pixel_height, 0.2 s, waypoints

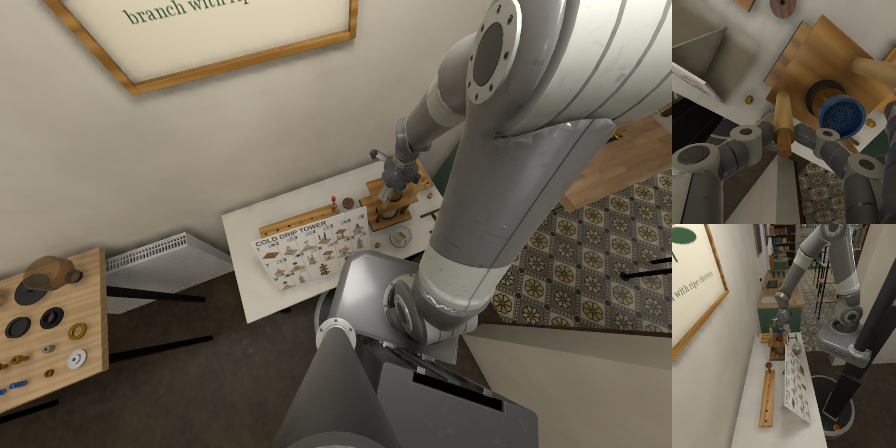R 191 697 394, 2 100 0, 62 -1 78, 16, tips 0 -21 175, 30 103 173, 0 18 177, -30 108 170. Base. Head 17 69. Camera 996, 0 93 36, 100 0 0

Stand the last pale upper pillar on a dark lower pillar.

R389190300500500500502t500498500i500500500m500502500r500501500 B500500500 E499500
